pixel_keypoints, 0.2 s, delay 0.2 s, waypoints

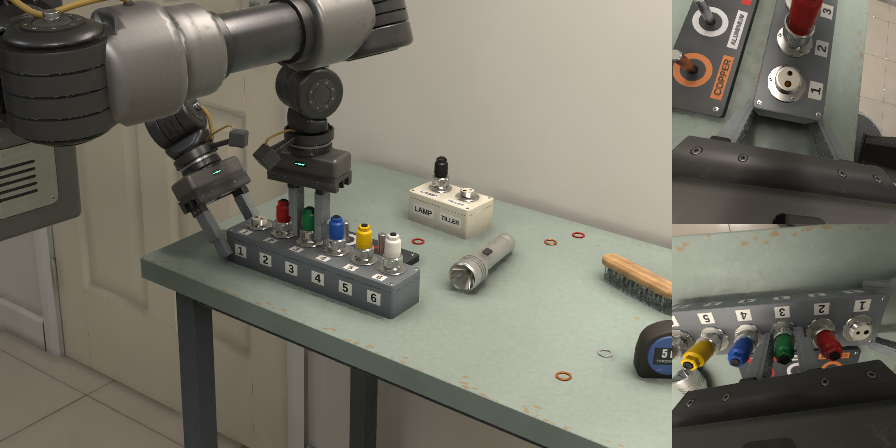R -38 7 1600, -1 92 40, -87 -20 44, 27. L -142 25 1686, 48 88 -2, -61 32 -73, 70. Base. Camera 723, 1 -92 -40

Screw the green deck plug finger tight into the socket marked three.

R472388500473510501473502499 L368419500386537502422511498 B500500500
